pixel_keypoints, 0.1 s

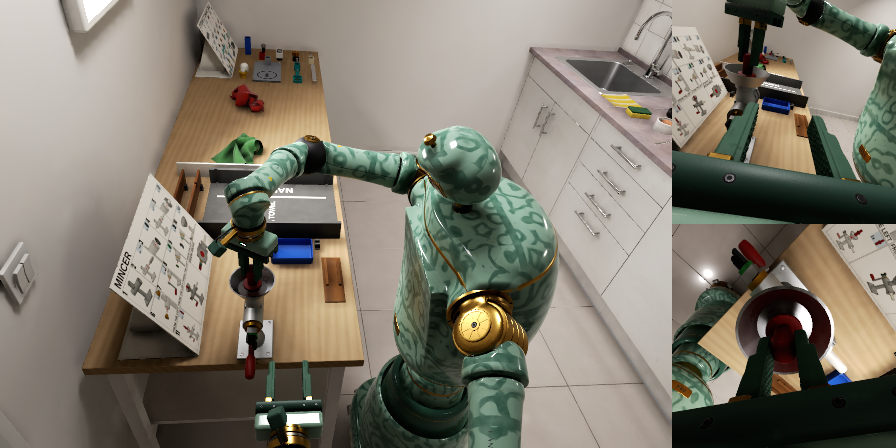R -188 108 1002, -8 76 65, -90 -33 27, 22. L -88 269 834, -8 -65 75, 99 1 12, 50. Base. Camera 1811, 8 -76 -65

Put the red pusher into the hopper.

R413516506419578509412573503 L452811500 B500500500
